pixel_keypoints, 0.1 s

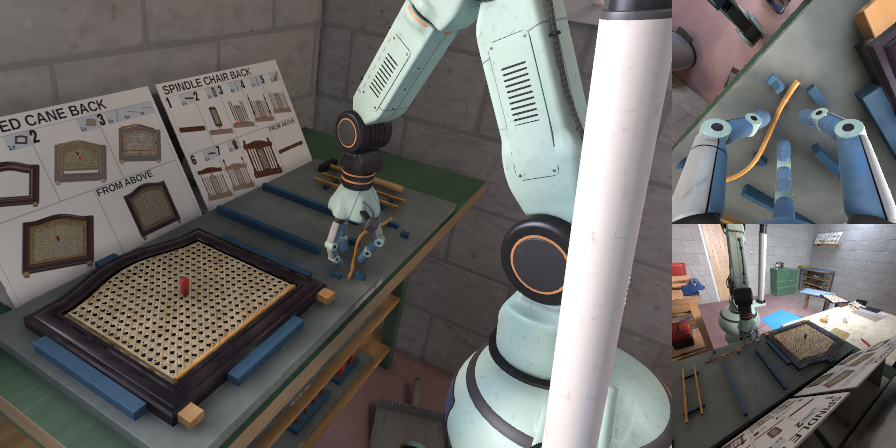R 24 58 1017, -9 87 49, -97 -19 15, 38, tips 0 -27 147, 24 13 147, -24 13 146. Base. Camera 586, 10 -87 -48

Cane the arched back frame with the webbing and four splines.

R518461501524546504500539502t500506500i496497500m503498500
